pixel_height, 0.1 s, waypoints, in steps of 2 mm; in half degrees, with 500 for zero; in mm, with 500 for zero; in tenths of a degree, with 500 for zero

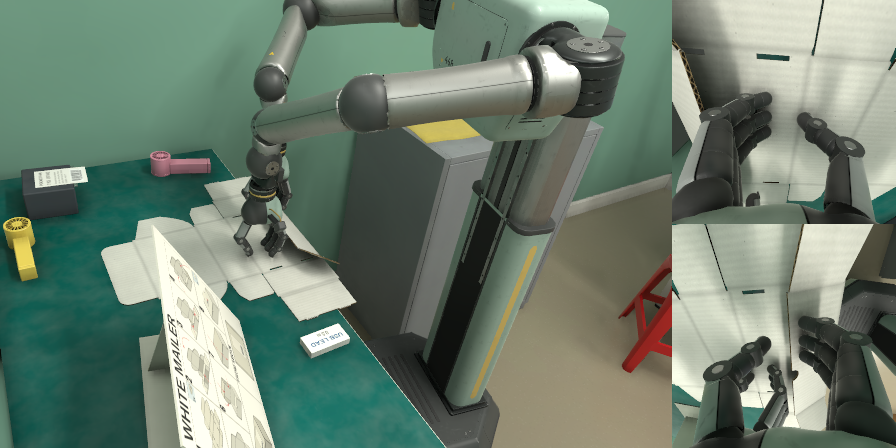R -91 764 1146, -10 99 -5, 85 11 51, 31, tips 0 -24 145, 23 25 146, 0 25 146, -23 25 146. L -86 801 1022, -1 100 0, -86 -1 -50, 29, tips 0 25 145, 23 -22 146, 0 -22 146, -23 -22 146. Base. Camera 1622, 7 57 82, 99 -12 0

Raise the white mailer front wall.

R260207425499500503484t500501500i500494500m500494500r500493500 L259250405501500498507t500501501i500496502m500496501r500495502 B501500500
